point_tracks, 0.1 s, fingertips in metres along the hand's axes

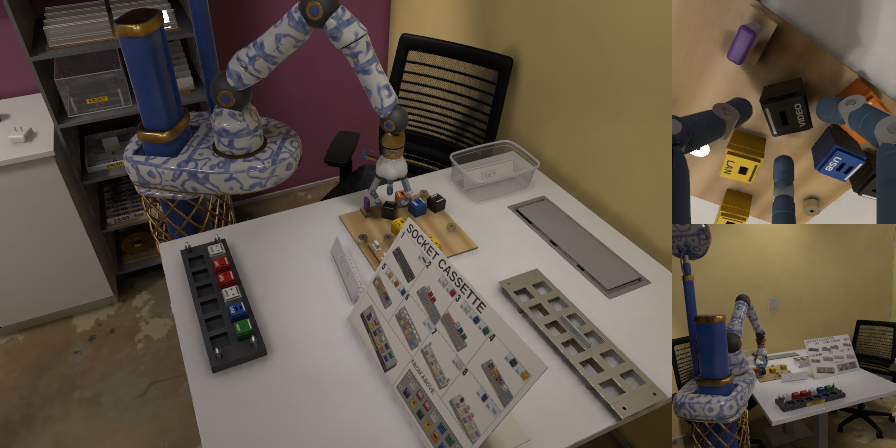R 155 -74 1471, 2 77 64, 91 -28 31, 55, tips 0 -35 147, 31 18 146, -31 17 146. Base. Camera 962, -2 -77 -64
0: (390.8, 162.1, 1.395)
1: (377.5, 200.9, 1.460)
2: (400.1, 194.0, 1.483)
3 thumb: (0.000, -0.035, 0.147)
4 index: (0.031, 0.018, 0.146)
5 middle: (-0.031, 0.017, 0.146)
base: (0.000, 0.000, 0.000)

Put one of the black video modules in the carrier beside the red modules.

0: (390.5, 167.7, 1.407)
1: (377.3, 206.0, 1.471)
2: (399.7, 199.0, 1.495)
5 middle: (-0.030, 0.017, 0.146)
